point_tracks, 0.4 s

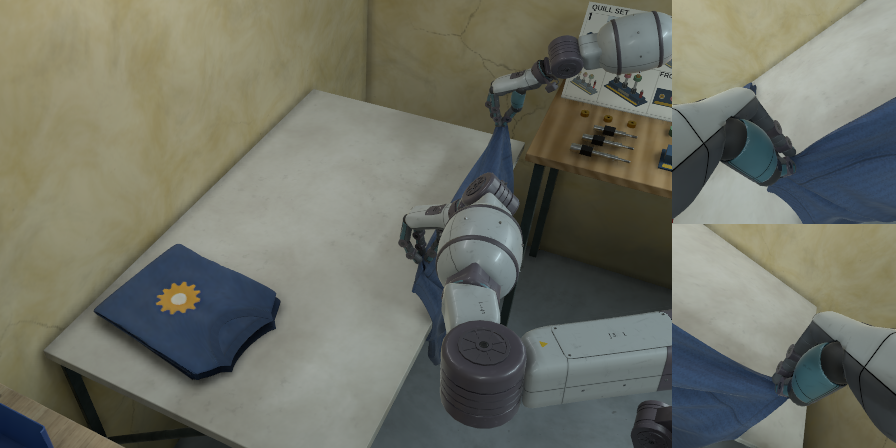R 461 -293 1905, -6 73 68, -89 -34 29, 0, tips 20 49 153, 30 58 154, 6 63 153. L 191 63 1504, -6 73 68, 89 34 -29, 0, tips 22 -42 154, 31 -62 155, 6 -60 154. Base. Camera 1989, -1 -75 -66
0: (508.9, 81.7, 1.823)
1: (502.5, 119.9, 1.902)
2: (495.7, 117.8, 1.908)
3: (0.020, 0.049, 0.153)
4: (0.030, 0.058, 0.154)
5: (0.006, 0.063, 0.153)
10: (429.2, 211.7, 1.422)
11: (425.2, 253.2, 1.501)
12: (416.8, 250.0, 1.507)
13: (0.022, -0.042, 0.154)
14: (0.031, -0.062, 0.155)
15: (0.006, -0.060, 0.154)
base: (0.000, 0.000, 0.000)

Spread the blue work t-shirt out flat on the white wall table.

0: (492.0, 87.8, 1.858)
1: (487.4, 125.3, 1.936)
2: (480.7, 123.3, 1.942)
3: (0.025, 0.078, 0.140)
4: (0.028, 0.041, 0.145)
5: (0.007, 0.054, 0.149)
10: (409.4, 216.1, 1.456)
11: (407.7, 256.8, 1.535)
12: (399.6, 253.8, 1.541)
13: (0.025, -0.074, 0.141)
14: (0.028, -0.041, 0.145)
15: (0.007, -0.052, 0.149)
